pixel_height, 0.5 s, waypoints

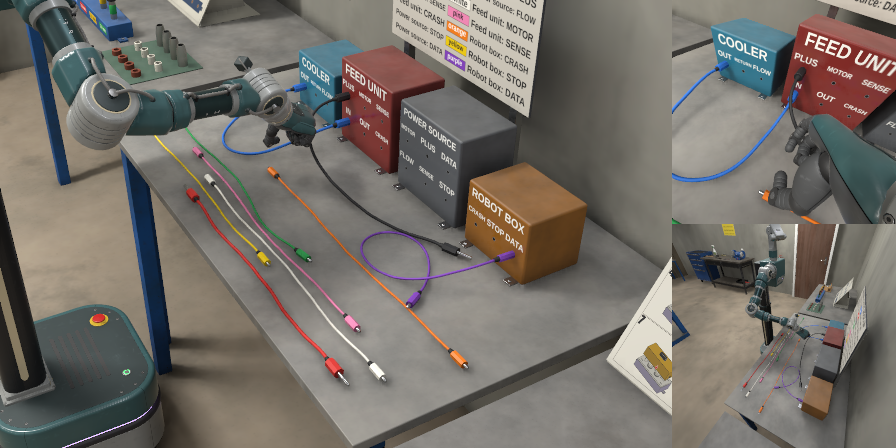R -109 922 1641, -26 92 31, 82 4 57, 16, tips 17 26 107, 17 69 108, 6 44 74, -10 40 66, -21 39 60. Base. Camera 989, 0 57 82, 100 0 0

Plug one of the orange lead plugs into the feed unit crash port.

R271159037506453498501t500500500i500500500m500500500r500500500l500500500 B500500500
